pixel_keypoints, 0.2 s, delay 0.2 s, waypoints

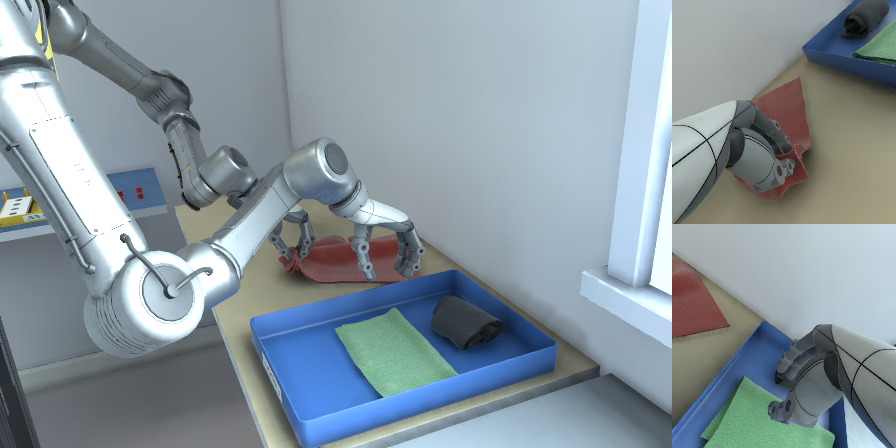R 85 77 1000, 8 92 38, 93 -20 30, 40, tips 14 22 134, 25 79 135, 6 79 135, -11 79 132. L -92 68 1246, 8 93 37, -97 16 -18, 3, tips 18 -46 131, 24 -65 135, 6 -66 135, -11 -62 132. Base. Camera 571, -6 -93 -37

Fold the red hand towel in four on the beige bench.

R545468500531573499565560501t500500500i499501500m500500500 L433476508437555509444553508t501482493i498515495m500508497r500502500 B500500500
